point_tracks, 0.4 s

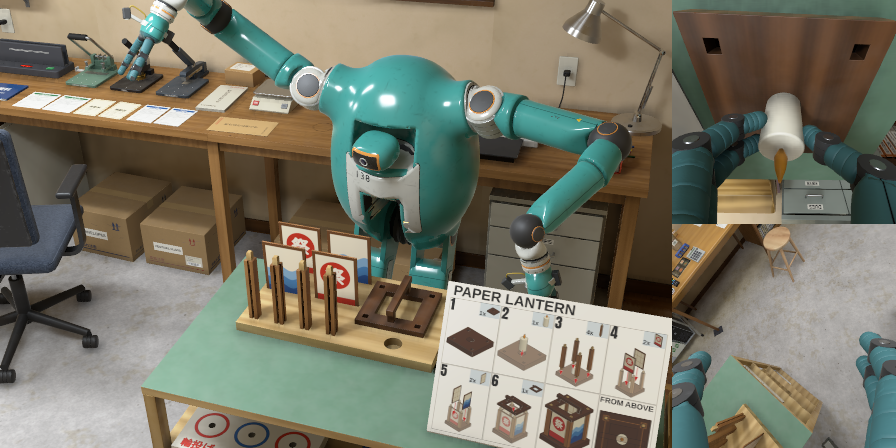R -479 -352 1987, -48 87 2, -33 -21 92, 126, tips 0 -75 146, 12 74 147, -12 74 147. L 471 219 1851, 32 87 37, 39 -48 79, 29, tips 0 23 145, 12 -22 146, -12 -24 146. Base. Camera 1221, -3 -86 -51
0: (154.0, 26.9, 1.984)
1: (133.0, 73.7, 1.920)
2: (125.9, 70.7, 2.054)
3: (0.000, -0.075, 0.146)
4: (0.012, 0.074, 0.147)
5: (-0.012, 0.074, 0.147)
10: (539.1, 276.8, 1.806)
11: (554.0, 317.2, 1.870)
12: (549.8, 330.2, 1.831)
13: (0.000, 0.023, 0.145)
14: (0.012, -0.022, 0.146)
15: (-0.012, -0.024, 0.146)
base: (0.000, 0.000, 0.000)

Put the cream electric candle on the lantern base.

10: (538.9, 279.7, 1.810)
11: (553.5, 320.6, 1.872)
12: (549.7, 332.2, 1.837)
13: (0.000, 0.023, 0.144)
14: (0.012, -0.021, 0.146)
15: (-0.012, -0.023, 0.146)
